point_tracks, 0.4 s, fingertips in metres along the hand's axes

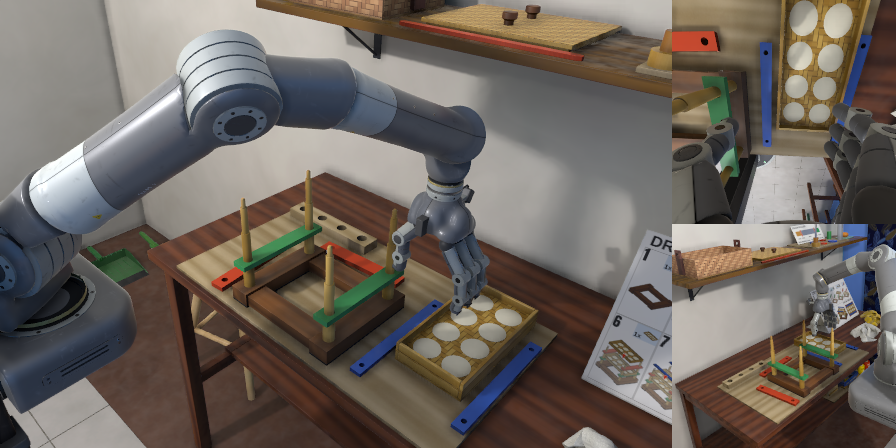R 177 98 1016, -2 85 52, 73 37 -58, 126, tips 0 -74 176, 30 72 178, 0 74 179, -30 73 179. Camera 786, 2 -85 -52
0: (438.9, 220.7, 0.954)
1: (399.7, 260.2, 1.058)
2: (465.2, 294.0, 0.974)
3 thumb: (0.000, -0.074, 0.176)
4 index: (0.030, 0.072, 0.178)
5 middle: (0.000, 0.074, 0.179)
6 ring: (-0.030, 0.073, 0.179)

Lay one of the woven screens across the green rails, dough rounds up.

0: (474.4, 246.5, 0.988)
1: (428.8, 279.9, 1.101)
2: (506.9, 320.1, 0.999)
3 thumb: (0.000, -0.091, 0.177)
4 index: (0.030, 0.090, 0.178)
5 middle: (0.000, 0.091, 0.178)
6 ring: (-0.030, 0.090, 0.178)
